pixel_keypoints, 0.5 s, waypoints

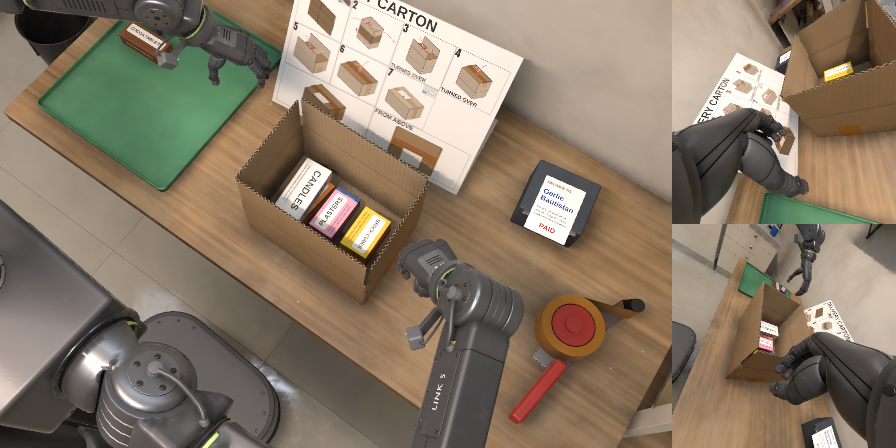R 111 80 944, 0 36 93, -44 -84 32, 12, tips 13 27 104, 18 52 105, 3 52 105, -10 52 102, -23 54 92. L -167 -245 1135, -4 42 91, -100 -1 -4, 63, tips 12 -1 105, 18 -77 105, 3 -77 105, -11 -78 102, -23 -76 91. Base. Camera 1182, 0 -36 -93

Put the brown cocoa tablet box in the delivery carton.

R587542500582597500571568500t500500500i500500500l500500500 L320160622315243604354211619t500501500i500500500m500500500r500501500l499497499 B500500500
